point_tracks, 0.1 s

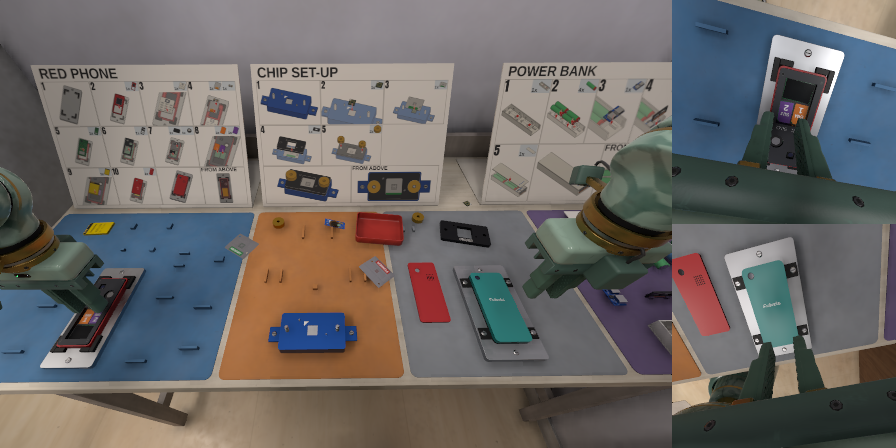R 289 89 376, 0 67 74, 100 -1 1, 21. L -398 128 432, 0 74 68, -100 0 -1, 23. Base. Head 0 48. Camera 452, 0 -67 -74
0: (608.2, 231.4, 0.286)
1: (528.4, 287.3, 0.375)
2: (557.5, 286.9, 0.376)
10: (29.3, 253.2, 0.351)
11: (72.7, 302.9, 0.432)
12: (100.0, 302.7, 0.432)
base: (0.000, 0.000, 0.000)
head: (0.002, 0.832)

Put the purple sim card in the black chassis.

0: (608.2, 231.4, 0.286)
1: (528.5, 287.3, 0.375)
2: (557.5, 286.9, 0.376)
10: (22.9, 257.7, 0.345)
11: (73.0, 301.9, 0.432)
12: (100.1, 301.7, 0.432)
